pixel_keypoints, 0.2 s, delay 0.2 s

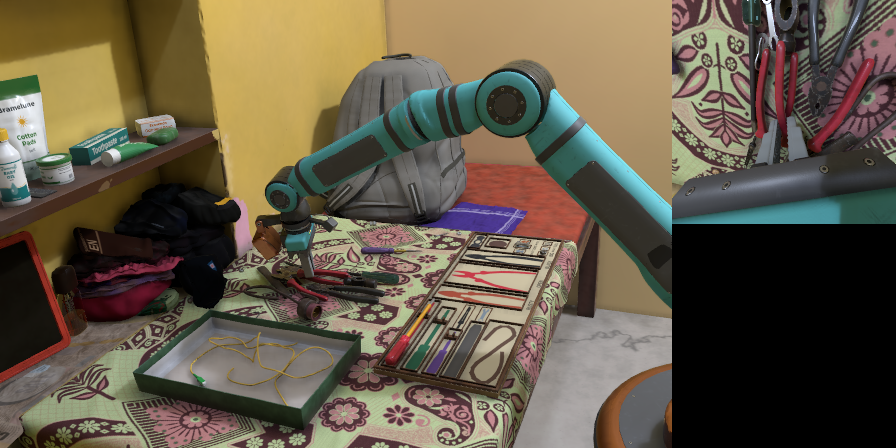R -63 109 1648, 19 83 52, -13 54 -83, 11. Base. Camera 725, -8 -93 -36

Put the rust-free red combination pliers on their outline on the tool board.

R464471498470540485468545489 B500500500
